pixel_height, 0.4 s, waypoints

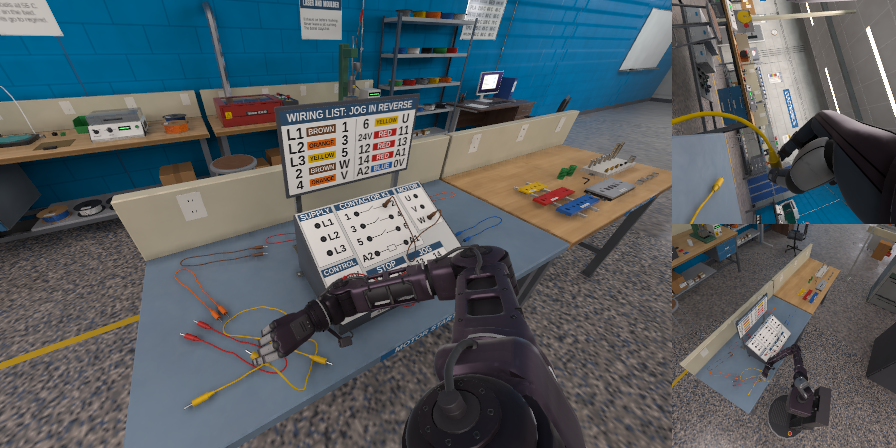R -146 488 246, -82 57 -11, -31 -59 -75, 3, tips 12 28 104, 14 49 106, 6 38 52, -8 36 47, -18 35 42. Base. Head -43 35. Camera 609, 0 58 82, 100 0 0

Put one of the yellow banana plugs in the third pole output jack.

R277337139483512505497t501510497i502489496m500500500r500499500l500499501 B500500500 E501500
